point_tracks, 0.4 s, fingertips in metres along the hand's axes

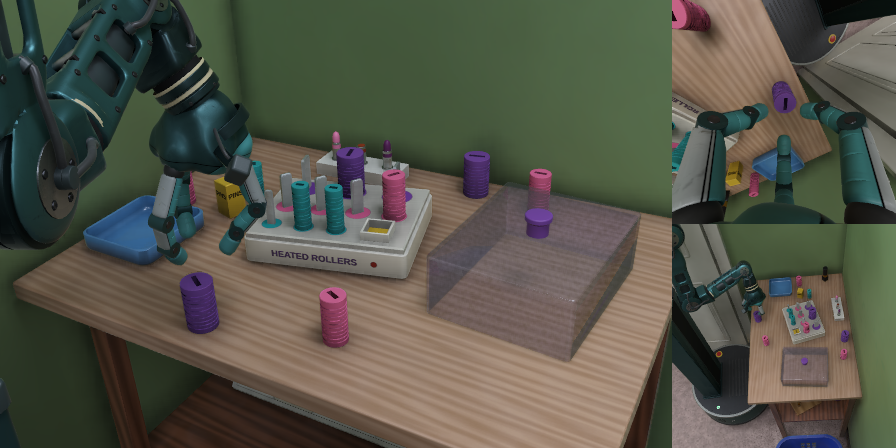R -145 15 812, -11 88 47, -99 -9 -5, 44, tips 0 -30 152, 27 15 153, -26 15 152. Camera 1309, -5 -87 -49
0: (200.2, 131.5, 0.756)
1: (227.7, 240.5, 0.814)
2: (166.5, 234.8, 0.810)
3 thumb: (0.000, -0.030, 0.152)
4 index: (0.027, 0.015, 0.153)
5 middle: (-0.026, 0.015, 0.152)

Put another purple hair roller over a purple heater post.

0: (197.2, 154.0, 0.761)
1: (223.1, 260.7, 0.820)
2: (162.1, 255.0, 0.815)
3 thumb: (0.000, -0.030, 0.153)
4 index: (0.027, 0.016, 0.153)
